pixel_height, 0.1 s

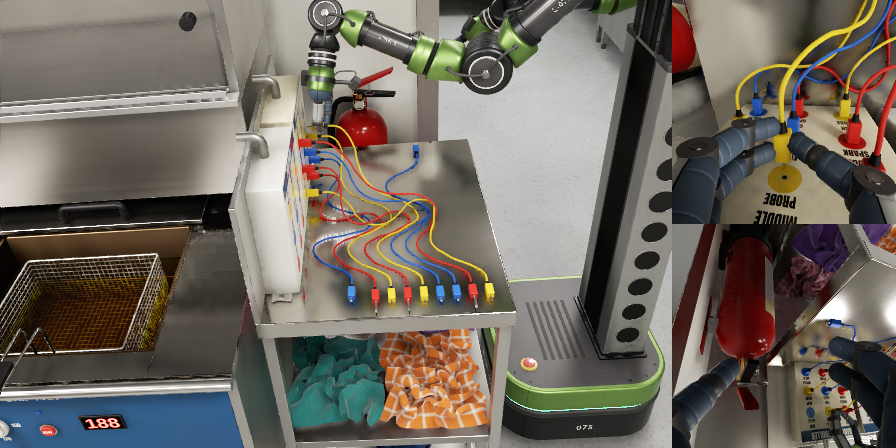R 240 735 1618, -62 73 -28, 42 0 -91, 71, tips 0 -45 145, 12 44 147, -12 44 147. L -96 696 1308, -11 98 19, -16 17 -97, 6, tips 0 11 144, 12 -11 146, -12 -12 146. Base. Camera 878, -5 60 80, 100 9 0

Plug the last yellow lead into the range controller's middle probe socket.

R450069142500500500501i500500500m500500500 L316122182499502499494t500476486i500520490m500523489 B500500500
